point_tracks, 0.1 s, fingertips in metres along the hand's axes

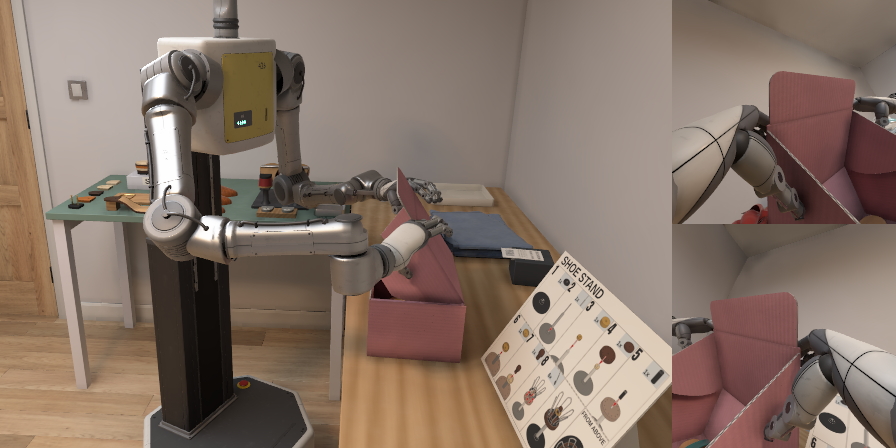R 182 56 1209, 49 32 81, 58 -81 -3, 103, tips 9 -6 133, 25 112 135, 7 113 136, -11 113 131. L 204 -25 1441, 35 77 -54, -51 64 58, 104, tips 9 9 133, 25 -110 135, 7 -113 135, -11 -114 131. Base. Camera 693, 2 -94 -33
0: (398.2, 232.3, 1.112)
1: (403.8, 272.9, 1.211)
2: (437.8, 226.1, 1.207)
3 thumb: (0.009, -0.006, 0.133)
4 index: (0.025, 0.112, 0.135)
5 middle: (0.007, 0.113, 0.136)
6 ring: (-0.011, 0.113, 0.131)
10: (396.3, 179.0, 1.506)
11: (401.5, 228.8, 1.476)
12: (430.2, 197.0, 1.405)
13 thumb: (0.009, 0.009, 0.133)
14 index: (0.025, -0.110, 0.135)
15 middle: (0.007, -0.113, 0.135)
16 ring: (-0.011, -0.114, 0.131)
base: (0.000, 0.000, 0.000)

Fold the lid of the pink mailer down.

0: (388.2, 241.0, 1.119)
1: (400.6, 279.7, 1.216)
2: (429.2, 230.3, 1.211)
3 thumb: (0.010, -0.005, 0.134)
4 index: (0.025, 0.113, 0.135)
6 ring: (-0.011, 0.114, 0.131)
10: (388.8, 186.3, 1.512)
11: (399.0, 234.9, 1.481)
12: (422.4, 202.0, 1.409)
13 thumb: (0.009, 0.007, 0.134)
14 index: (0.025, -0.106, 0.136)
16 ring: (-0.011, -0.113, 0.131)
